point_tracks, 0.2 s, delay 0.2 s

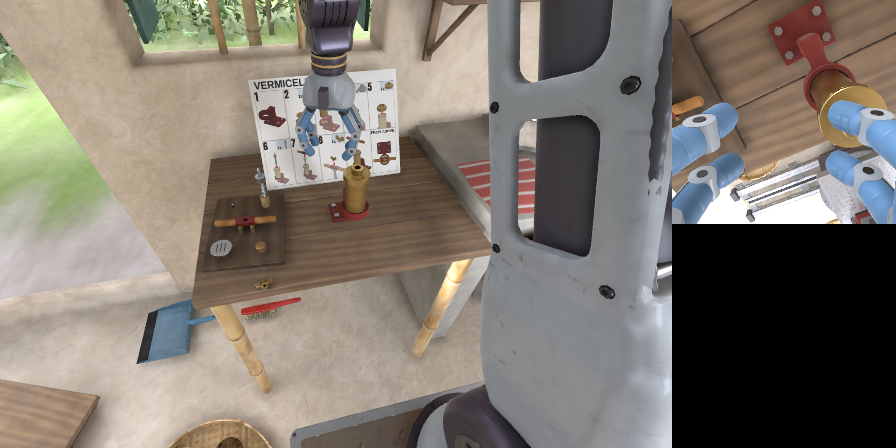R -12 -160 612, 0 69 73, 98 16 -14, 56, tips 19 -36 146, 18 36 146, -18 36 146, -18 -36 147. Camera 568, 0 -70 -72
0: (328.3, 86.6, 0.525)
1: (311.5, 143.7, 0.618)
2: (347.0, 148.0, 0.607)
3: (0.019, -0.036, 0.146)
4: (0.018, 0.036, 0.146)
5: (-0.018, 0.036, 0.146)
6: (-0.018, -0.036, 0.147)

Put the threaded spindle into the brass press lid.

0: (279.0, 88.7, 0.557)
1: (268.3, 146.5, 0.639)
2: (303.2, 143.0, 0.650)
3: (0.019, -0.037, 0.146)
6: (-0.018, -0.037, 0.147)
